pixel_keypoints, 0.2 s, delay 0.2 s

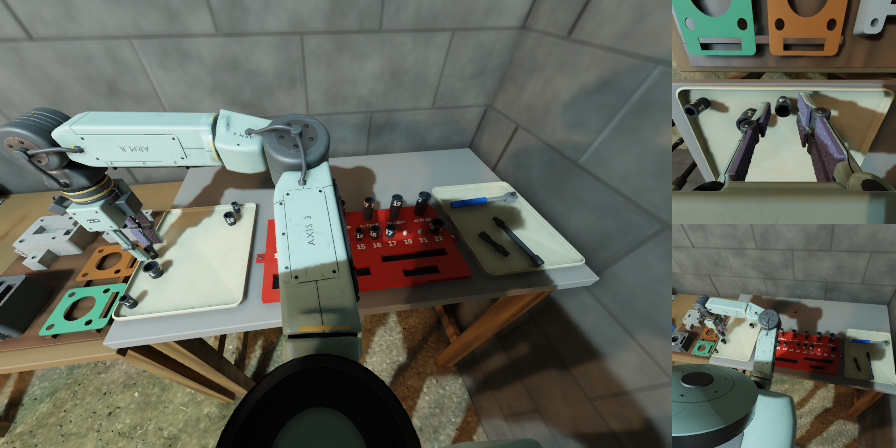R -417 47 525, 0 69 73, -13 -72 68, 34. Base. Camera 459, 0 -69 -73

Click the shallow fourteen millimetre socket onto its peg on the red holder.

R275476516307549514316521513 B500500500
